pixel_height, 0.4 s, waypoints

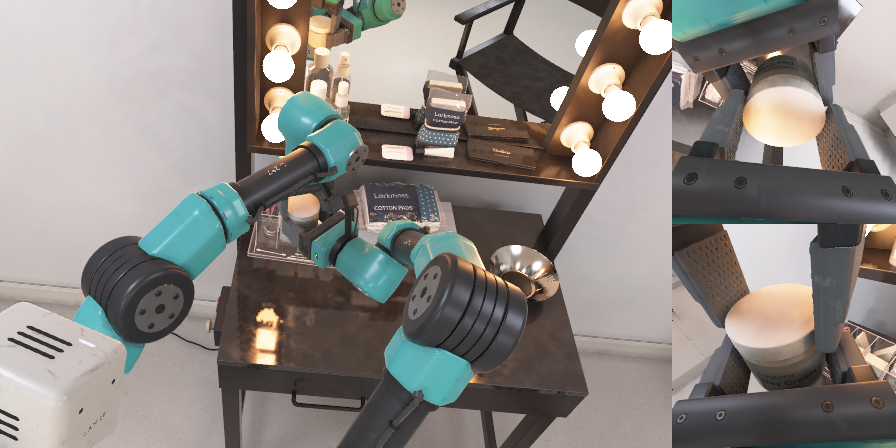R 29 836 766, -71 7 70, 70 -1 71, 64. L 25 798 769, 1 100 0, -94 1 -33, 66. Camera 1173, 8 74 67, 99 -11 0

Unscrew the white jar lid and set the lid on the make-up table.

R302218338500500500486 L301199386500500500486
